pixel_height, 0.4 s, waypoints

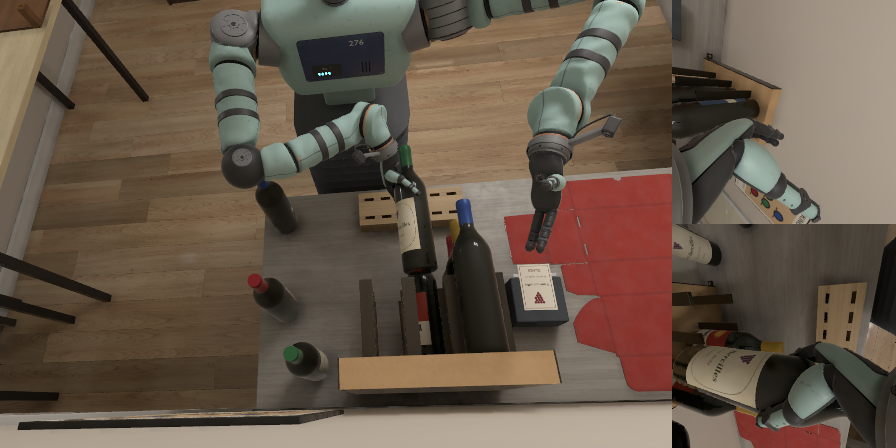R 67 885 431, 65 12 -75, -16 99 2, 67, tips 11 3 105, 18 83 105, 3 82 105. L 223 581 243, -45 -53 -72, -1 -80 60, 81, tips 12 11 103, 18 -89 104, 3 -89 106. Base. Camera 1140, -11 91 39, 99 12 0

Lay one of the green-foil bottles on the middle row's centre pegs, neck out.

R416197256496497500485t497528497i500474501m501483499 L541216559500500500500t500500500i499501500m500500500 B500500500
